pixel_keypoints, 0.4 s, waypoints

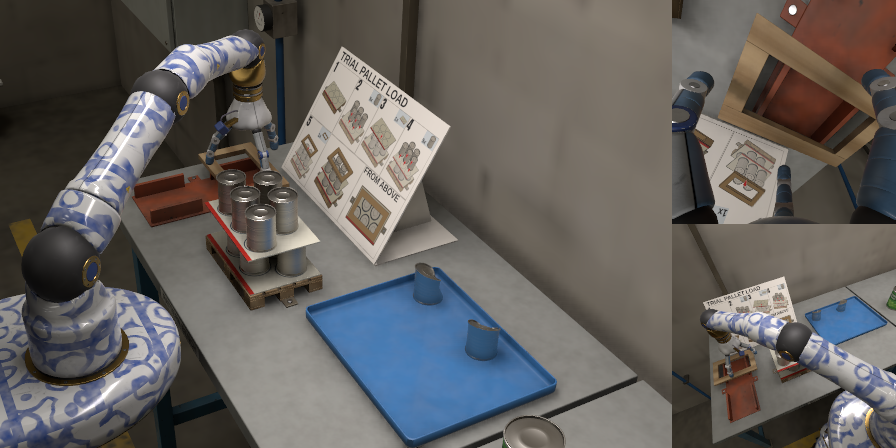R -179 -131 1972, -1 84 54, -47 -48 74, 142, tips 0 -81 147, 74 43 144, -73 42 144. Base. Camera 1048, 1 -84 -55

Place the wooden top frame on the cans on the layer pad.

R411339503t500494497i506503498m494503498 B500500500
